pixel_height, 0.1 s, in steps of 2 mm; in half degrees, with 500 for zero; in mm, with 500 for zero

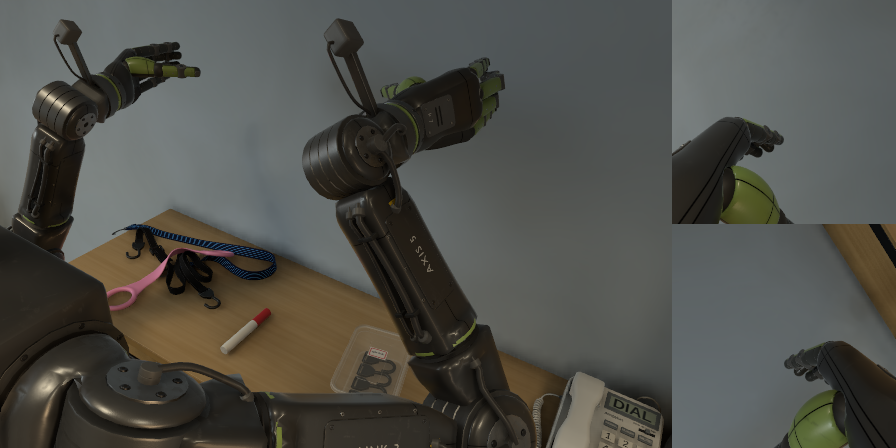R 132 182 630, 7 13 99, 95 -30 -3, 96, tips 15 -12 123, 21 106 124, 4 106 125, -13 107 122, -28 104 102. L -242 249 892, 87 -4 49, 49 6 -87, 96, tips 15 12 123, 21 -106 124, 4 -106 125, -13 -107 122, -28 -104 102. Camera 1535, 3 53 85, 100 -6 0

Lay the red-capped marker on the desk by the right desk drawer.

R435079677500500500500 L182059643500500500498i497500500m500531492r500523498l501511504
